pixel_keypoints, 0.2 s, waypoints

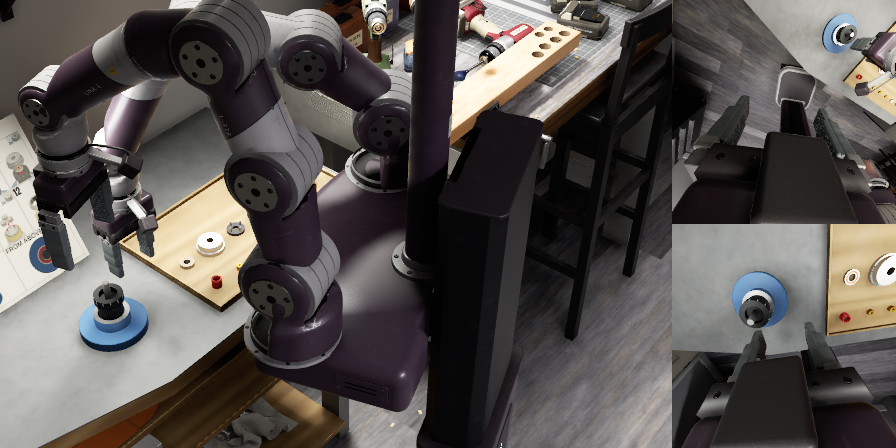R -349 59 1755, 1 77 64, 65 -49 58, 57. L -344 17 1404, 1 77 64, 36 -60 71, 94. Base. Camera 1309, -1 -77 -64

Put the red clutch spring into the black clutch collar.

R335479537332569539354546531 L234411500270480500226555500 B500500500
